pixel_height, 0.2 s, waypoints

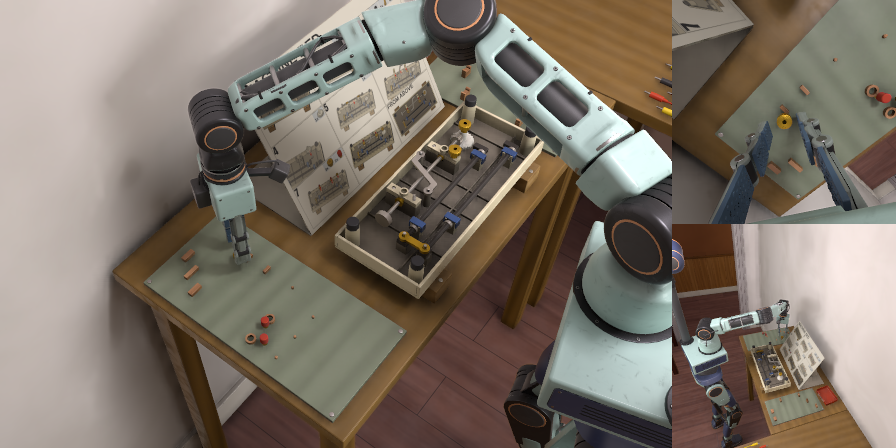R -169 1042 762, 0 100 0, 37 0 -93, 37. Base. Camera 1093, -1 79 61, 100 1 0

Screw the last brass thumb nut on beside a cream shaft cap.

R237246038500501500500 B500500500
